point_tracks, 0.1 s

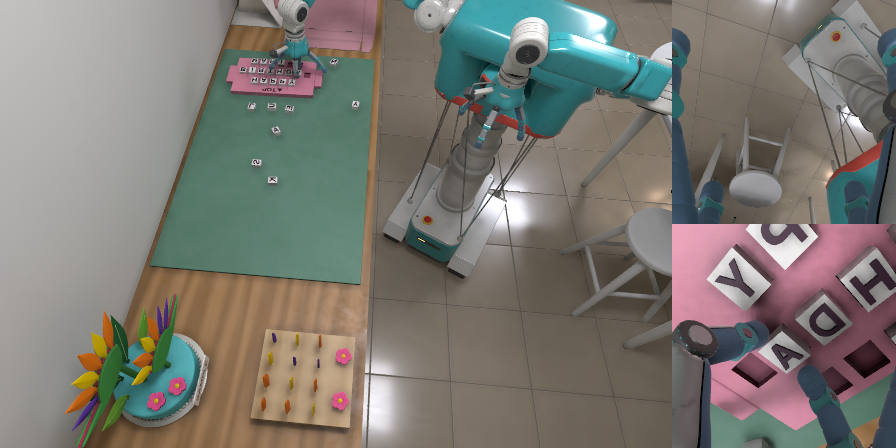R -127 -515 1397, -1 51 86, 7 -85 51, 30, tips 0 -22 123, 90 0 114, 0 22 124, -89 0 114. L 361 -235 973, -2 51 86, -85 -46 26, 126, tips 0 73 123, 73 0 123, 0 -73 123, -73 0 123. Base. Camera 983, 2 -51 -86
0: (294.5, 37.5, 1.294)
1: (296.2, 74.6, 1.384)
2: (297.9, 64.7, 1.410)
3: (0.000, -0.022, 0.123)
4: (0.090, 0.000, 0.114)
5: (0.000, 0.022, 0.124)
6: (-0.089, 0.000, 0.114)
10: (509.0, 81.5, 0.870)
11: (460.8, 110.2, 0.992)
12: (519.7, 135.4, 0.954)
13: (0.000, 0.073, 0.123)
14: (0.073, 0.000, 0.123)
15: (0.000, -0.073, 0.123)
16: (-0.073, 0.000, 0.123)
base: (0.000, 0.000, 0.000)

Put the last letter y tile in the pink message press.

0: (296.1, 34.9, 1.277)
1: (297.5, 73.0, 1.366)
2: (299.4, 62.2, 1.394)
3: (0.000, -0.023, 0.123)
4: (0.093, 0.000, 0.112)
5: (0.000, 0.024, 0.124)
6: (-0.093, 0.000, 0.111)
10: (509.2, 81.5, 0.870)
11: (460.8, 110.2, 0.992)
12: (519.8, 135.4, 0.954)
